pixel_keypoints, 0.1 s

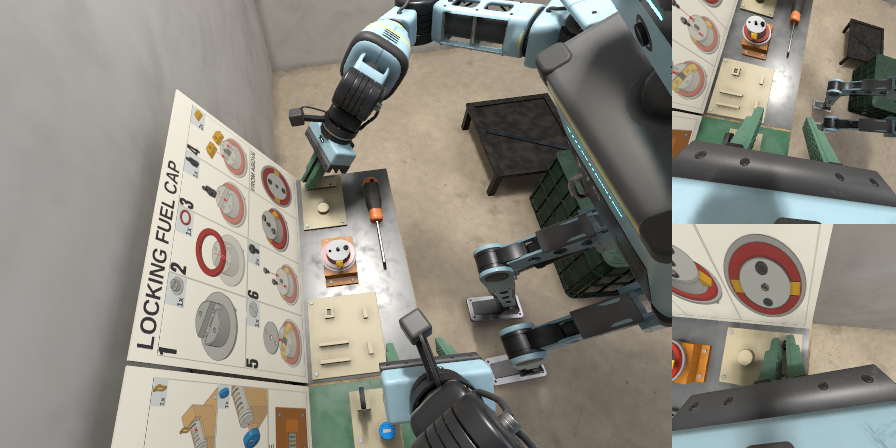R -55 -91 782, -44 64 63, -40 -77 50, 8. L 107 169 502, 1 -6 100, 99 -12 -2, 56. Base. Camera 649, -7 -52 -85

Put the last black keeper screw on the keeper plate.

R499361462475437468471426463 L603757500 B500500500
